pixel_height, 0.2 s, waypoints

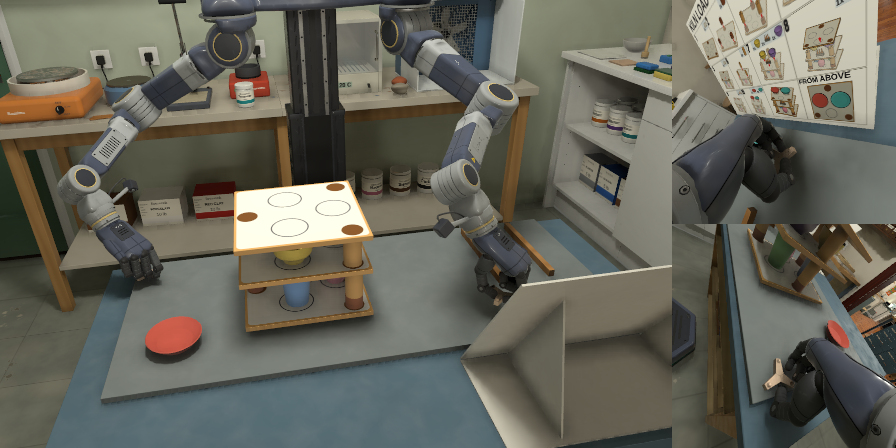R -443 638 943, 1 100 0, 87 -1 -50, 16, tips 17 26 106, 18 69 107, 6 44 74, -10 41 66, -21 39 59. L 283 599 774, 0 100 0, -81 0 58, 2, tips 18 -33 106, 19 -58 109, 6 -43 68, -10 -40 60, -21 -40 54. Base. Camera 649, -2 48 88, 100 3 0

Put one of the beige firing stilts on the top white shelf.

R143276011501501501501t500500500i500500500m500500501r500500500l500499500 L479283080500509500498t500497498i501504497m500500498r500500498l500500499 B500500500
